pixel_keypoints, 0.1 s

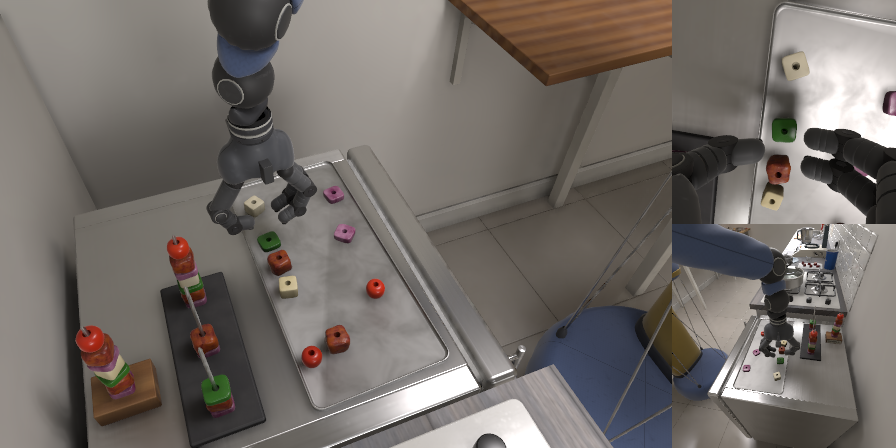R -114 -6 864, 1 67 74, 88 -35 31, 35, tips 0 -30 159, 15 28 160, -15 28 160. Camera 1548, -1 -67 -74

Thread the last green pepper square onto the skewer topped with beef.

R422419511413511509446491511t500499500i500500500m500501500
